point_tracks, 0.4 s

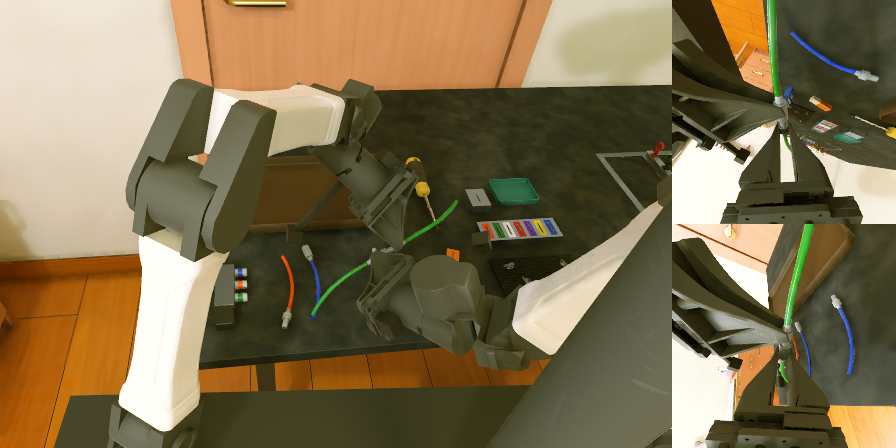R 66 53 755, -62 -26 74, 37 74 57, 13. L 88 28 759, 70 59 40, -24 -33 91, 12. Camera 701, 6 -69 -72
0: (441.0, 286.1, 0.666)
1: (375.4, 250.5, 0.746)
2: (382.4, 265.8, 0.764)
10: (337.3, 193.1, 0.711)
11: (389.3, 237.8, 0.774)
12: (396.8, 245.5, 0.744)

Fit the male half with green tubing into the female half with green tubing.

0: (440.8, 285.9, 0.665)
1: (376.1, 251.2, 0.747)
2: (382.1, 264.2, 0.763)
10: (335.0, 193.6, 0.711)
11: (386.9, 239.8, 0.771)
12: (393.4, 246.2, 0.746)
